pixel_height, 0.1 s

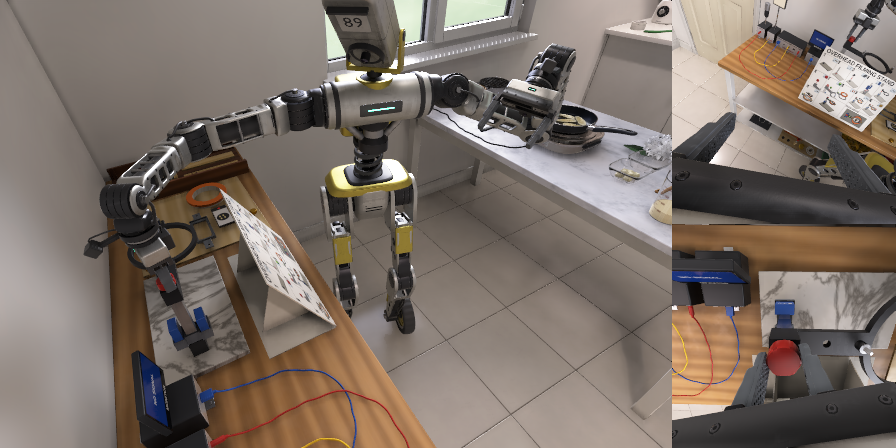R -397 573 528, 1 100 -1, -66 1 75, 36. L 374 403 794, -61 59 -52, -69 -8 72, 110. Base. Camera 849, -3 64 77, 100 5 0

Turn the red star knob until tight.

R165279274501557501492 L505132446 B500500500
